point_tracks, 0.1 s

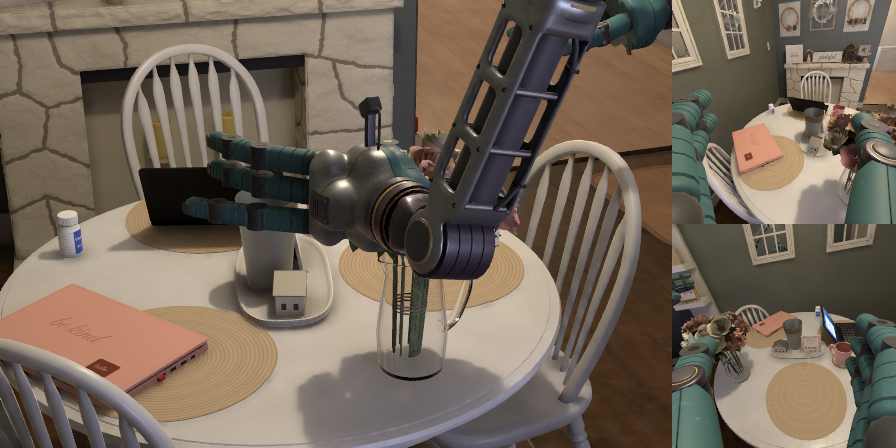R 380 -340 2054, -96 26 -13, -20 -27 94, 202, tips 0 -119 232, 37 116 235, 0 116 235, -37 116 235. L -41 -85 1483, -47 -30 83, 88 -15 44, 202, tips 0 120 232, 37 -117 234, 0 -117 234, -37 -162 208. Camera 1773, -1 -91 -42
0: (602.7, 21.8, 2.070)
1: (566.1, 44.8, 1.950)
2: (520.5, 31.0, 2.158)
3: (0.000, -0.119, 0.232)
4: (0.037, 0.116, 0.235)
5: (0.000, 0.116, 0.235)
6: (-0.037, 0.116, 0.235)
10: (347.0, 183.4, 1.383)
11: (376.4, 148.2, 1.532)
12: (226.2, 169.6, 1.433)
13: (0.000, 0.120, 0.232)
14: (0.037, -0.117, 0.234)
15: (0.000, -0.117, 0.234)
16: (-0.037, -0.162, 0.208)

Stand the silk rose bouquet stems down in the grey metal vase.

0: (602.6, 21.9, 2.070)
1: (566.1, 44.8, 1.950)
2: (520.5, 31.0, 2.158)
10: (348.0, 183.9, 1.383)
11: (377.4, 148.7, 1.531)
12: (227.1, 170.0, 1.433)
16: (-0.037, -0.164, 0.206)
